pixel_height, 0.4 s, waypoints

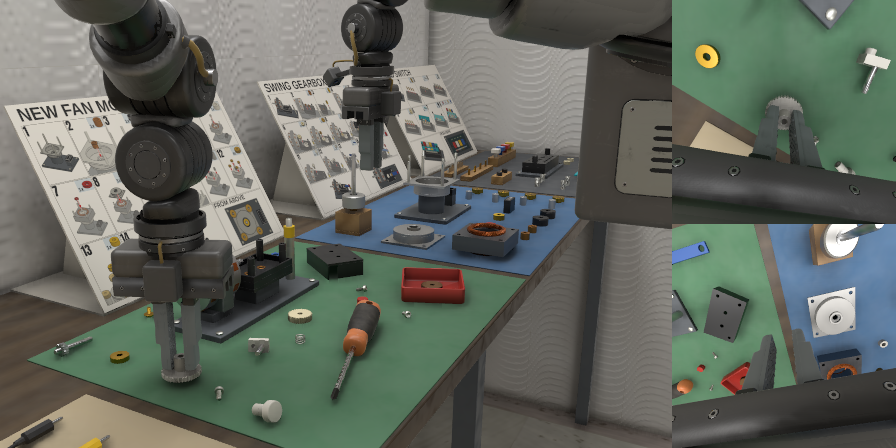R 56 194 1092, 0 100 0, 50 0 87, 19. L -164 318 646, 0 100 0, 100 0 -8, 13. Base. Camera 345, 0 26 96, 100 1 0

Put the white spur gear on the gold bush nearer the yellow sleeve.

R370160152 L179342041500500500487 B500500500
